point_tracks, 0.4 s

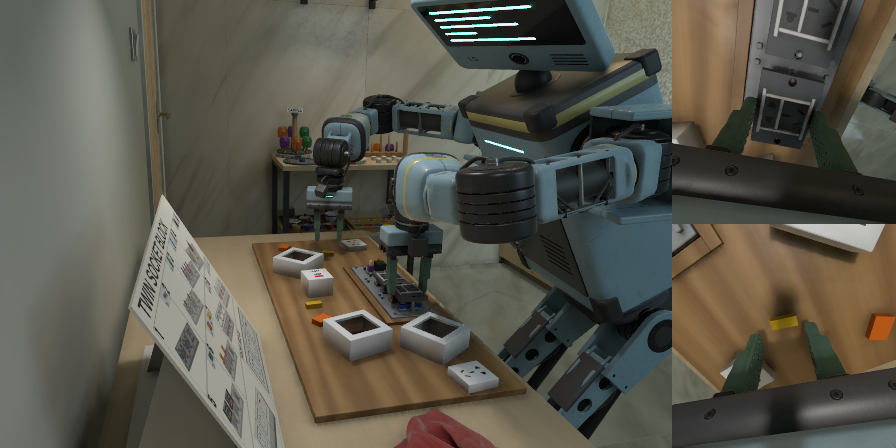R -19 29 1325, -4 96 28, -100 -4 -1, 43. L 139 123 1033, -4 96 27, 96 -4 26, 55. Base. Camera 460, 3 -96 -28
0: (328.9, 187.7, 1.291)
1: (339.8, 234.9, 1.325)
2: (314.8, 234.0, 1.325)
10: (410.9, 226.9, 1.000)
11: (423.7, 284.4, 1.042)
12: (388.2, 287.0, 1.023)
base: (0.000, 0.000, 0.000)

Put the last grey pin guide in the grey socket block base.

10: (410.5, 231.7, 1.002)
11: (421.8, 289.0, 1.044)
12: (389.4, 291.4, 1.026)
